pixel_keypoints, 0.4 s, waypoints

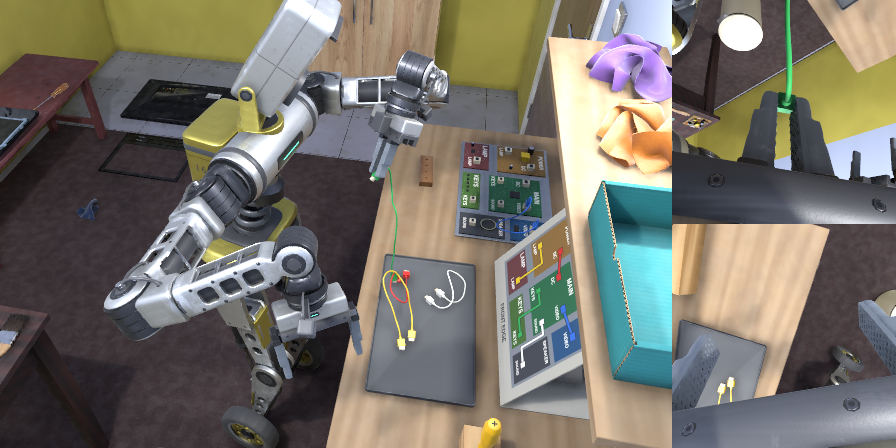R -22 219 954, 18 86 49, -95 28 -16, 110. L 87 -111 1189, -32 89 34, 49 45 -74, 12. Base. Camera 1167, 0 -71 -70

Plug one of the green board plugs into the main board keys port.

R472611499523679500448715499 L559331502540418505536412498 B500500500
